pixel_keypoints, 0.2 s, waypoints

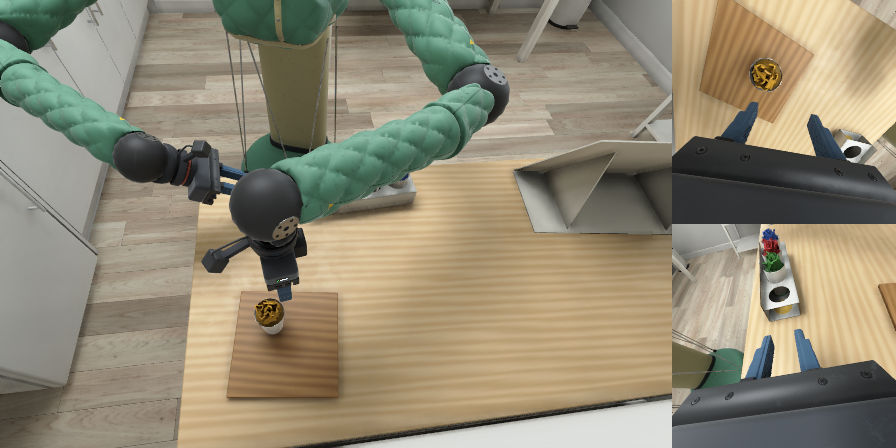R -186 -81 772, 77 17 61, 22 83 -51, 30. L -95 85 616, -5 52 85, -28 -83 49, 70. Camera 724, 5 -53 -85

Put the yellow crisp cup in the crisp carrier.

R356420500411428500414455500 L426558493430567496440644490
